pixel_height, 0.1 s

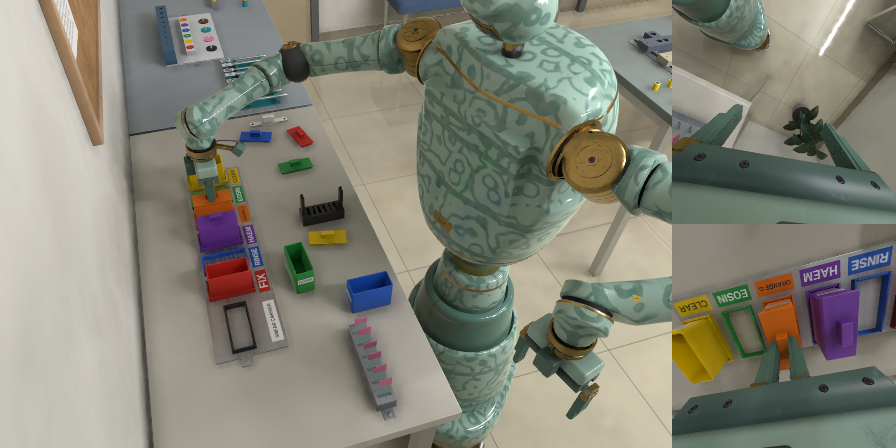R -307 944 1041, -1 100 0, 29 0 -96, 13. L 352 862 480, -1 100 0, 53 1 -85, 110. Base. Camera 1039, 0 71 70, 100 0 0

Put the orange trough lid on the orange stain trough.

R210194090500500500495 L545382178 B500500500
